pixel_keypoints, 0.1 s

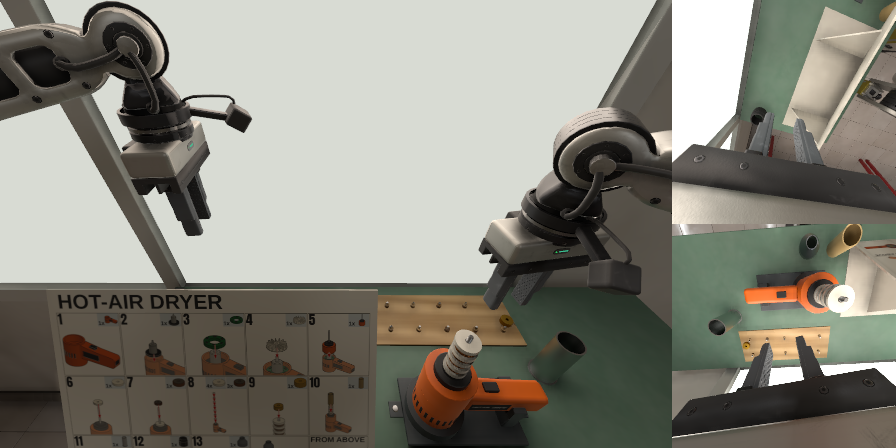R 234 99 369, 0 79 61, -99 10 -13, 33. L -198 -7 385, 0 80 61, 8 60 -79, 28. Base. Head 9 37. Camera 1359, 0 -80 -61

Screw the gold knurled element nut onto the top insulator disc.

R710517633690605602656609613 L330366500356506500367477500 B500500500
